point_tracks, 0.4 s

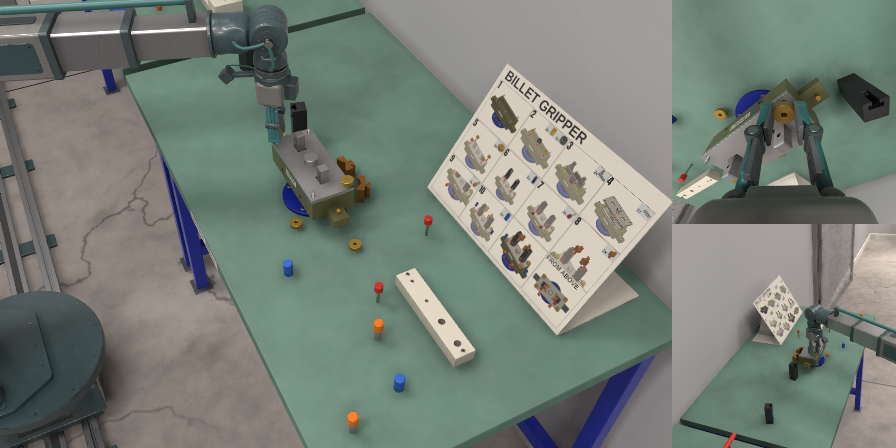R -120 -189 1419, 0 68 73, 19 -72 67, 23. Base. Camera 1027, 0 -69 -73
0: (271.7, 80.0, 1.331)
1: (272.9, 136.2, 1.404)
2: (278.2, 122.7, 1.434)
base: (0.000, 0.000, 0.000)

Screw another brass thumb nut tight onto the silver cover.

0: (272.1, 84.1, 1.338)
1: (273.9, 138.2, 1.415)
2: (278.1, 127.6, 1.437)
